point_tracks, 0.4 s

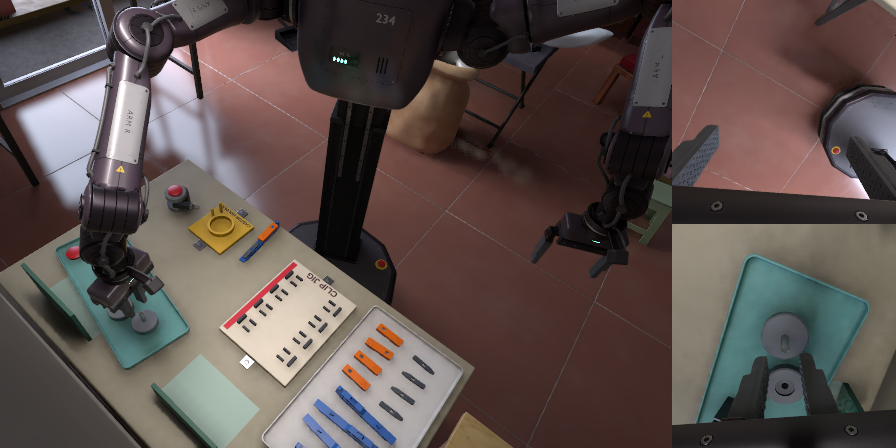R -398 159 888, -10 63 77, -38 69 -62, 26. L 467 81 916, -11 63 77, -97 -24 6, 110. Base. Camera 908, 10 -63 -77
0: (117.2, 269.9, 0.796)
1: (141.3, 294.4, 0.903)
2: (125.9, 313.0, 0.874)
10: (597.0, 226.1, 0.824)
11: (532.5, 254.9, 0.920)
12: (596.3, 270.7, 0.912)
base: (0.000, 0.000, 0.000)

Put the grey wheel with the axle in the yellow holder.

0: (124.9, 281.8, 0.816)
1: (147.1, 304.1, 0.923)
2: (132.3, 322.6, 0.894)
10: (597.1, 226.4, 0.824)
11: (532.7, 255.2, 0.921)
12: (596.5, 270.9, 0.912)
